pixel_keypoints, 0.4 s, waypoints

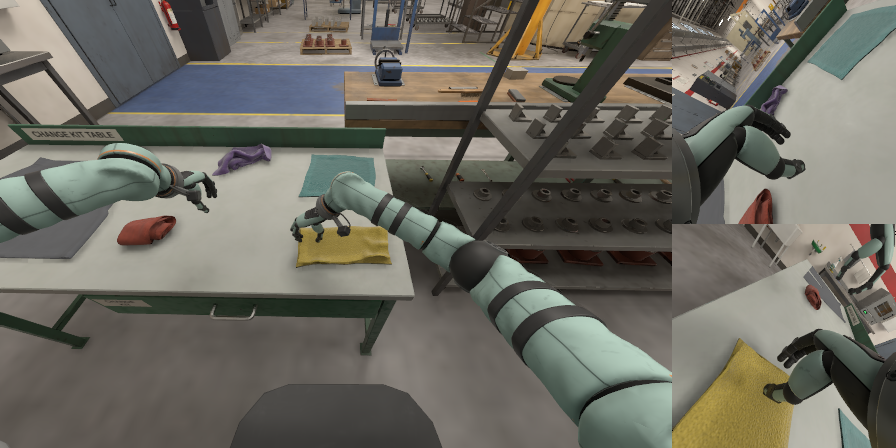R -75 41 624, -3 65 76, -99 -9 5, 36, tips 13 15 104, 18 64 105, 3 64 105. L -317 -56 558, 0 59 81, 0 81 -59, 36, tips 13 -15 105, 17 -64 106, 3 -63 105. Base. Head 0 42. Camera 752, 0 -65 -76

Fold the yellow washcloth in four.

R469486533480529532463528526t500500500i500500500m500499500 L346407500t500500500i500500500m500499500 E499500
